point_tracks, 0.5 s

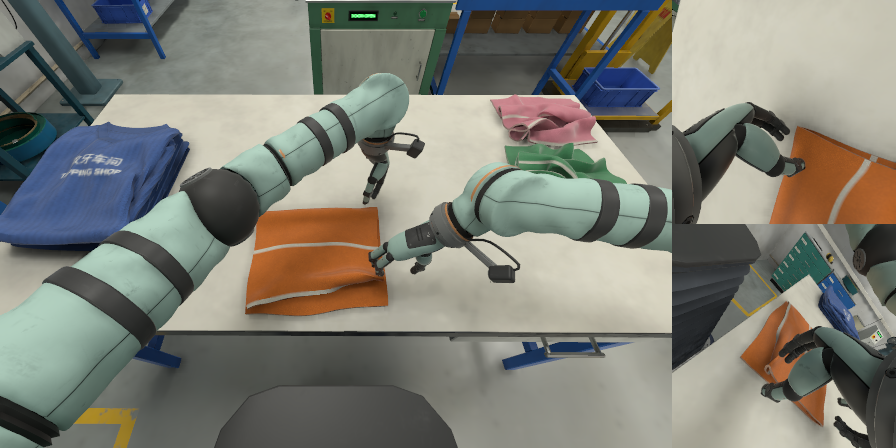R 106 78 477, 0 56 83, -100 0 0, 44, tips 13 11 105, 18 68 105, 3 68 105. L 71 -58 584, -25 89 39, -35 30 -89, 39, tips 13 -14 104, 17 -65 105, 3 -65 105. Base. Head 0 46. Camera 1307, 0 -56 -83
0: (413.5, 231.1, 0.377)
1: (415.8, 268.4, 0.477)
2: (378.2, 268.3, 0.477)
3: (0.013, 0.011, 0.105)
4: (0.018, 0.068, 0.105)
5: (0.003, 0.068, 0.105)
10: (387.1, 137.4, 0.537)
11: (365.3, 198.1, 0.558)
12: (372.0, 192.3, 0.610)
13: (0.013, -0.014, 0.104)
14: (0.017, -0.065, 0.105)
15: (0.003, -0.065, 0.105)
base: (0.000, 0.000, 0.000)
head: (0.000, 0.798)

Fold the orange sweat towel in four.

0: (413.8, 230.9, 0.378)
1: (415.9, 268.3, 0.477)
2: (378.4, 268.1, 0.477)
3: (0.013, 0.010, 0.105)
4: (0.017, 0.069, 0.105)
10: (386.4, 138.6, 0.543)
11: (364.9, 198.7, 0.564)
12: (371.6, 192.8, 0.616)
13: (0.012, -0.014, 0.104)
head: (0.000, 0.796)
